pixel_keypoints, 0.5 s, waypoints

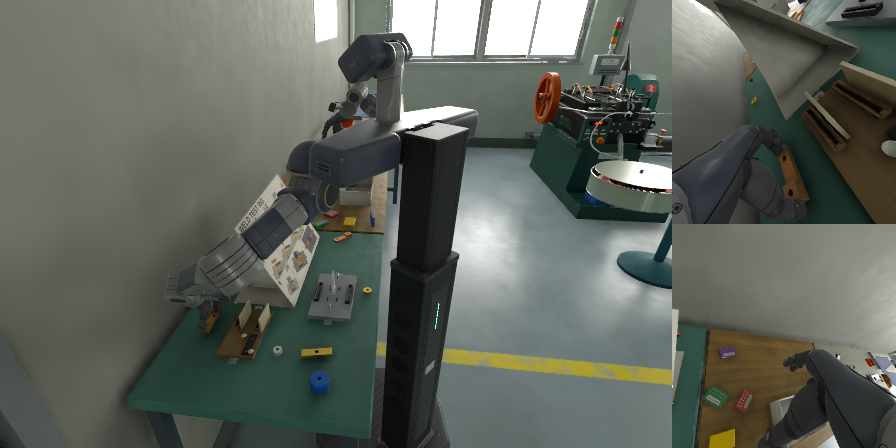R -8 -328 1545, 2 88 47, -69 -33 65, 96, tips 15 -12 123, 23 106 124, 6 106 125, -10 40 66, -21 39 60. L -375 284 1129, -12 87 49, -15 47 -87, 74, tips 15 0 125, 24 -89 126, 6 -88 125, -10 -42 56, -22 -42 51. Base. Camera 805, -2 -88 -47

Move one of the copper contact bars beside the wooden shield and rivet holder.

R497335500507383500488375500t500500500i499500500m499500500r500500500l500500500 L374596504369656510381629498t501478500i499514500m500509499r500501500l501501501 B500500500
